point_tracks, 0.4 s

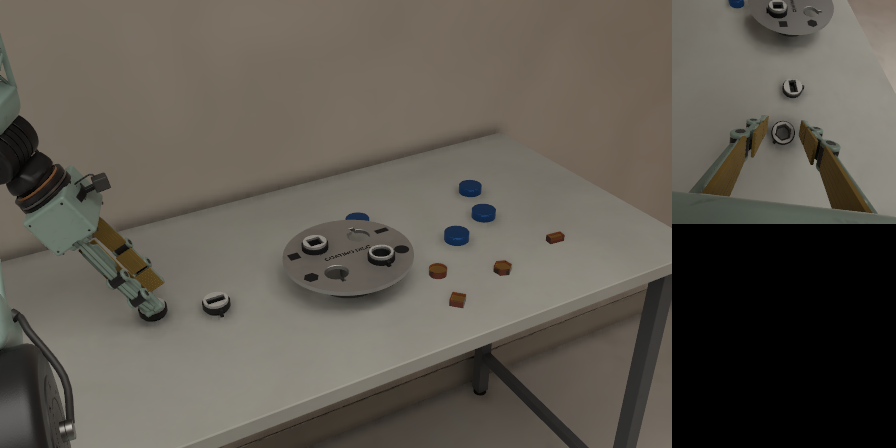R -327 114 1270, 53 68 51, 18 49 -85, 63. Base. Camera 787, -4 -86 -51
0: (99.2, 242.7, 1.209)
1: (147.8, 275.4, 1.305)
2: (146.1, 302.6, 1.235)
base: (0.000, 0.000, 0.000)

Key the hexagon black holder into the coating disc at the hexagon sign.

0: (100.3, 248.1, 1.213)
1: (148.6, 280.2, 1.310)
2: (147.0, 307.6, 1.239)
